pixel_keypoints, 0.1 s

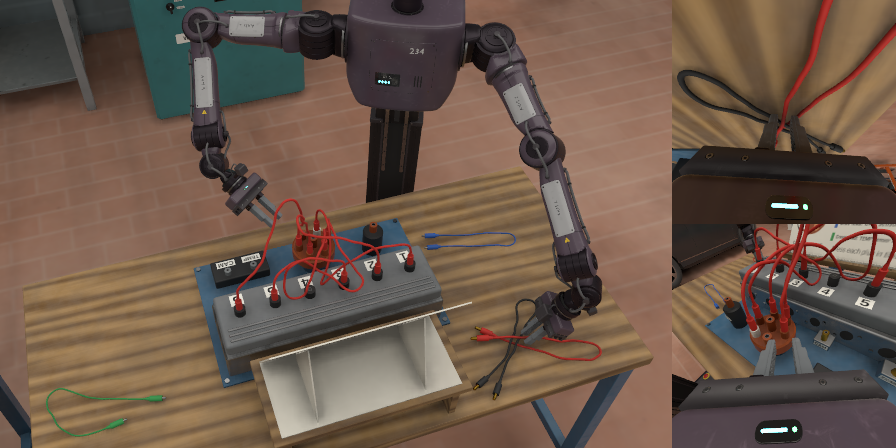R -164 -14 1910, 74 67 7, -53 64 -55, 23. L 487 283 1840, -50 61 61, 13 75 -65, 17. Base. Camera 1590, 1 -65 -76

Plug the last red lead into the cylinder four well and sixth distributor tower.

L722627500691670503689660497 B500500500
